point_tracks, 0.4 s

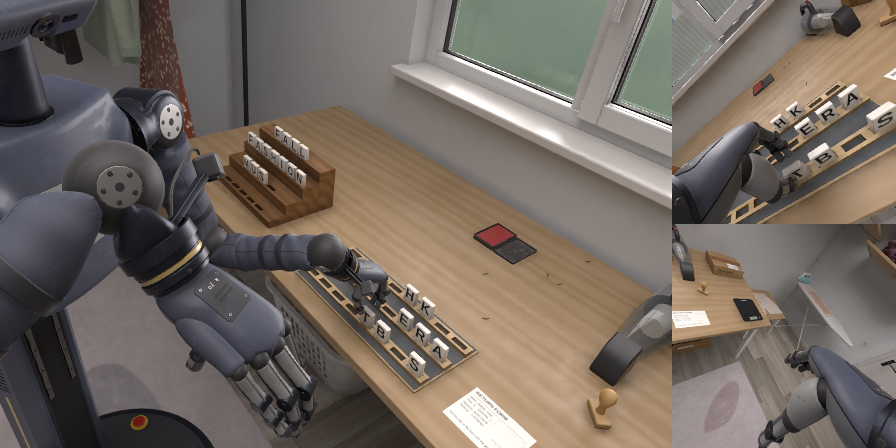R -83 151 508, -8 81 58, 93 27 -26, 96, tips 15 -12 123, 21 106 124, 4 106 125, -13 107 122, -28 104 102. L 72 178 1167, -1 79 61, -80 36 -48, 25, tips 15 -26 124, 24 -67 126, 6 -67 125, -10 -40 66, -21 -39 60. Base. Camera 1646, 8 -81 -58
0: (245.0, 287.4, 0.439)
1: (195.6, 360.5, 0.523)
2: (303.1, 402.3, 0.493)
3: (0.015, -0.012, 0.123)
4: (0.021, 0.106, 0.124)
5: (0.004, 0.106, 0.125)
6: (-0.013, 0.107, 0.122)
7: (-0.028, 0.104, 0.102)
10: (370.9, 263.4, 1.093)
11: (359.9, 308.6, 1.156)
12: (375.8, 299.7, 1.177)
13: (0.015, -0.026, 0.124)
14: (0.024, -0.067, 0.126)
15: (0.006, -0.067, 0.125)
16: (-0.010, -0.040, 0.066)
17: (-0.021, -0.039, 0.060)
base: (0.000, 0.000, 0.000)

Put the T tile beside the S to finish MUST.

0: (244.9, 287.1, 0.439)
1: (195.5, 360.2, 0.523)
2: (303.1, 402.0, 0.493)
10: (368.8, 274.5, 1.112)
11: (359.4, 317.6, 1.176)
12: (372.5, 310.1, 1.194)
13: (0.015, -0.030, 0.124)
14: (0.024, -0.063, 0.125)
15: (0.006, -0.064, 0.125)
16: (-0.010, -0.040, 0.065)
17: (-0.021, -0.039, 0.059)
